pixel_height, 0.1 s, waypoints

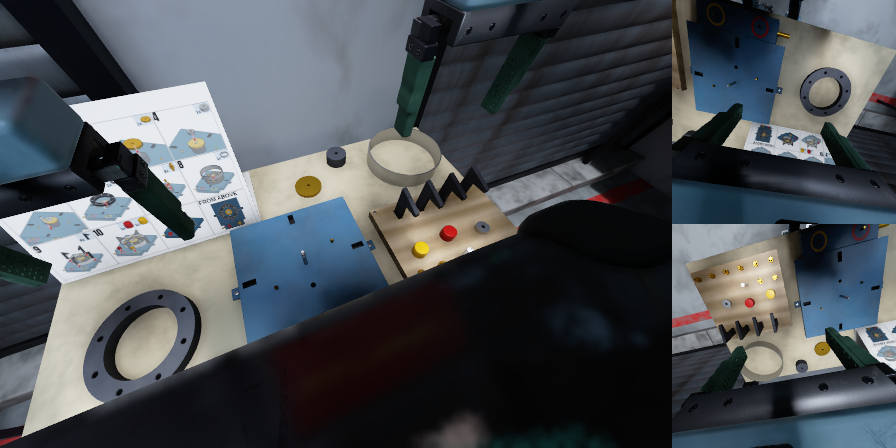R 129 145 241, 0 100 0, -93 0 -37, 110. L -200 178 88, 0 100 0, -93 0 -37, 110. Base. Head -22 58. Camera 447, 0 85 53, 100 0 0

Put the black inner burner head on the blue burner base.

R451109302 B500500500 E502500
